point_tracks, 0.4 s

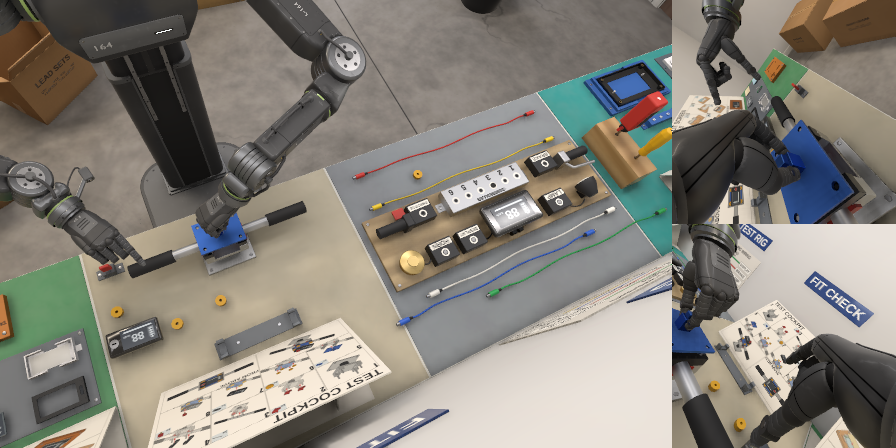R -404 58 832, 32 62 72, 76 29 -58, 56, tips 13 -8 104, 12 86 105, 5 36 62, -8 34 55, -18 33 50. L -256 9 923, -4 53 85, 90 -34 26, 4, tips 13 -28 104, 13 -52 105, 6 -38 53, -8 -34 48, -18 -34 43. Base. Camera 1015, 9 -39 -92
0: (82.4, 213.7, 0.746)
1: (119.2, 246.3, 0.854)
2: (137.8, 259.1, 0.810)
3: (0.013, -0.008, 0.104)
4: (0.012, 0.086, 0.105)
5: (0.005, 0.036, 0.062)
6: (-0.008, 0.034, 0.055)
7: (-0.018, 0.033, 0.050)
10: (204.9, 194.9, 0.821)
11: (222.1, 225.4, 0.926)
12: (211.4, 229.2, 0.920)
13: (0.013, -0.028, 0.104)
14: (0.013, -0.052, 0.105)
15: (0.006, -0.038, 0.053)
16: (-0.008, -0.034, 0.048)
17: (-0.018, -0.034, 0.043)
base: (0.000, 0.000, 0.000)

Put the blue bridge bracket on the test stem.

0: (82.3, 213.6, 0.746)
1: (119.2, 246.3, 0.854)
2: (137.7, 259.0, 0.810)
3: (0.013, -0.007, 0.105)
6: (-0.009, 0.034, 0.055)
10: (205.4, 195.8, 0.823)
11: (221.6, 226.4, 0.928)
12: (212.7, 229.5, 0.923)
13: (0.019, -0.062, 0.086)
14: (0.020, -0.018, 0.086)
15: (0.006, -0.038, 0.052)
16: (-0.008, -0.035, 0.047)
17: (-0.018, -0.035, 0.042)
